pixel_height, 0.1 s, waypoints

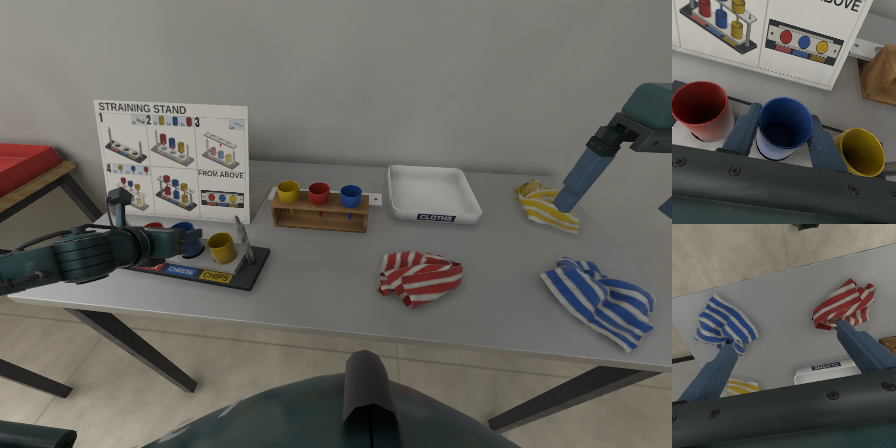R 332 183 232, 0 100 0, -100 0 10, 110. L -338 398 398, 7 58 81, 100 0 -9, 49. Base. Head 6 43. Camera 478, 0 68 73, 100 0 0

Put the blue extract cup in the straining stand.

R620203294 L186236067500500500497 B500500500 E498501
